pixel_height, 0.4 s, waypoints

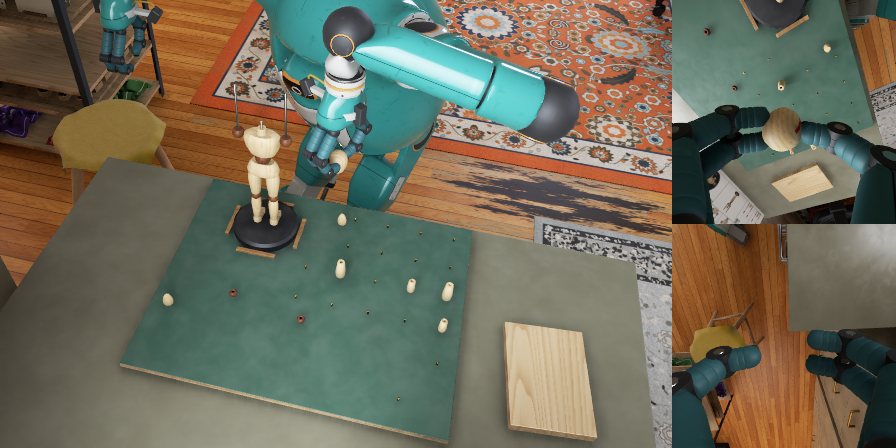R -358 734 1044, 0 100 -1, -21 -1 -98, 35, tips 0 -27 129, 12 26 131, -12 25 131. L 41 717 766, -1 100 -5, 69 4 72, 22, tips 0 20 129, 12 -19 130, -12 -19 130. Base. Camera 990, 4 75 66, 100 -5 0

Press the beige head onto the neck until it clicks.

R130062256500500500499t500500500i500499500m500500500 L282079394496501500485t500492497i500509496m500508497 B500500500
